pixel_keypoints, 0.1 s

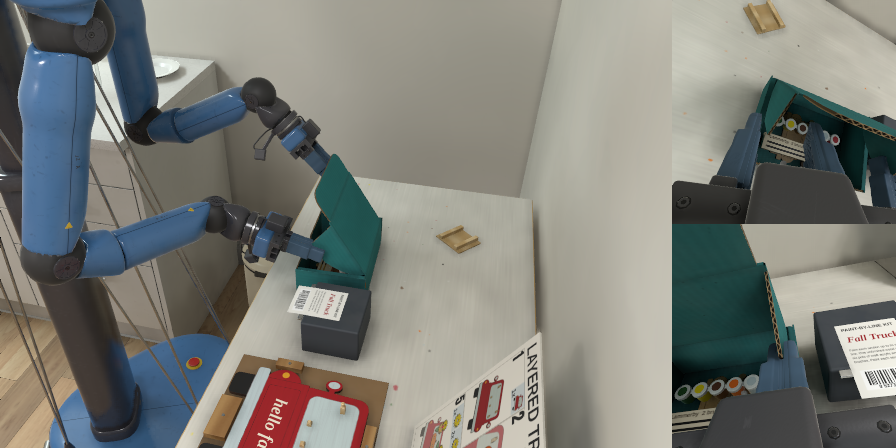R -36 58 1186, 94 34 -1, -22 57 -80, 2. L -13 -116 1303, 68 70 21, -10 37 -92, 43. Base. Camera 853, 0 -81 -59

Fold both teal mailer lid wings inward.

R427511501483538498481546502 L452339498481411491492396492 B500500500
